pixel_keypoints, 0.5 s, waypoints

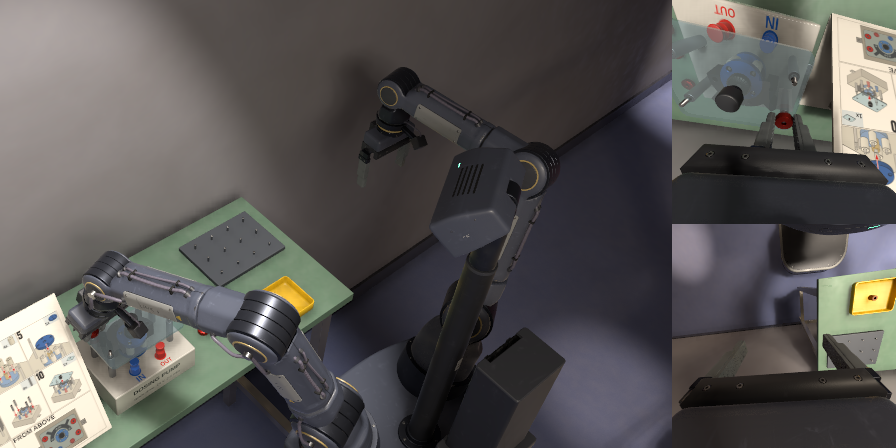R 100 -118 1868, -12 70 70, -73 42 -54, 110. L -462 201 1611, -35 50 79, -63 50 -60, 25. Base. Camera 1479, 12 -70 -71

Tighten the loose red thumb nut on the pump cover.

R553356500564402500523436500 L265616500244669497269643503 B500500500
